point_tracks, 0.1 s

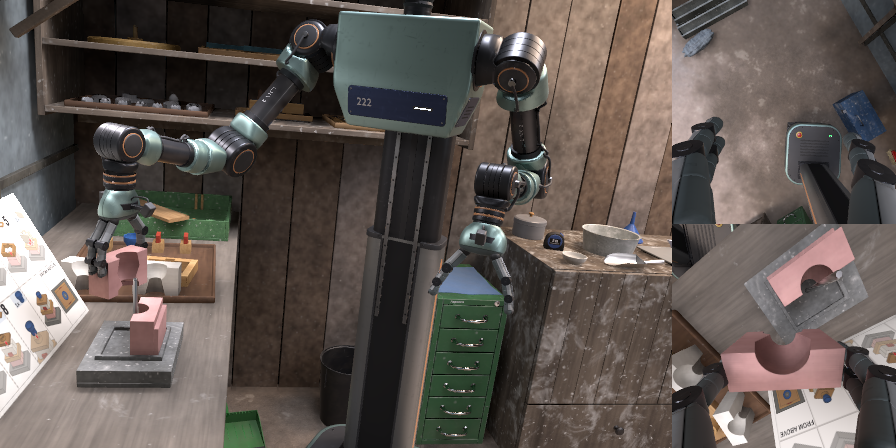R -432 71 1121, -10 96 26, -37 21 -91, 104, tips 0 -61 146, 12 60 147, -12 60 147. L 266 144 1103, -22 98 -2, -91 -19 38, 126, tips 0 75 145, 12 -74 147, -12 -74 147. Base. Camera 1377, 10 -96 -26
0: (119.0, 200.3, 1.090)
1: (140.3, 250.7, 1.177)
2: (95.7, 267.2, 1.065)
3: (0.000, -0.061, 0.146)
4: (0.012, 0.060, 0.147)
5: (-0.012, 0.060, 0.147)
10: (482.9, 236.6, 1.105)
11: (433.9, 287.3, 1.131)
12: (507.9, 305.4, 1.076)
13: (0.000, 0.075, 0.145)
14: (0.012, -0.074, 0.147)
15: (-0.012, -0.074, 0.147)
base: (0.000, 0.000, 0.000)

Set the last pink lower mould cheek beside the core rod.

0: (119.1, 199.6, 1.090)
1: (137.9, 251.0, 1.171)
2: (98.6, 265.3, 1.072)
3: (0.000, -0.033, 0.146)
4: (0.012, 0.036, 0.148)
5: (-0.012, 0.036, 0.148)
10: (482.7, 236.4, 1.106)
11: (433.8, 287.2, 1.131)
12: (507.8, 305.1, 1.076)
base: (0.000, -0.001, 0.023)
